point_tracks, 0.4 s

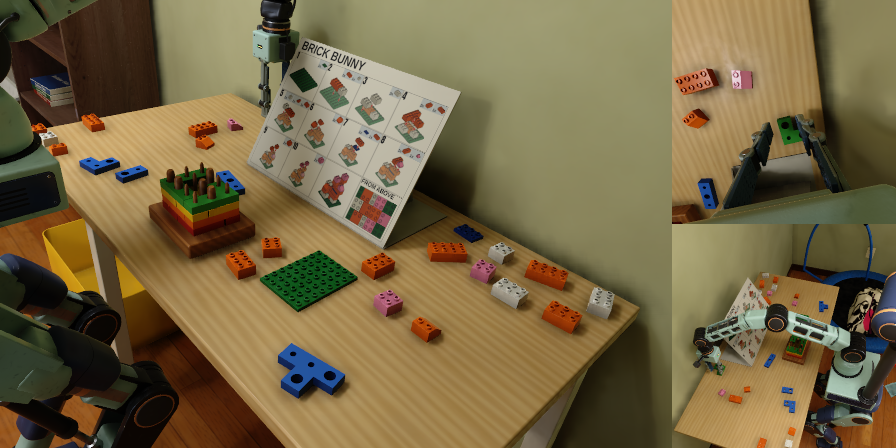R -151 -289 1313, -8 85 53, 70 -33 63, 43. Base. Camera 539, 7 -84 -53
0: (274.9, 57.2, 1.250)
1: (264.0, 108.6, 1.293)
2: (283.6, 103.9, 1.333)
base: (0.000, 0.000, 0.000)

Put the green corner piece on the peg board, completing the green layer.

0: (274.5, 63.0, 1.255)
1: (263.6, 114.0, 1.298)
2: (283.2, 109.2, 1.338)
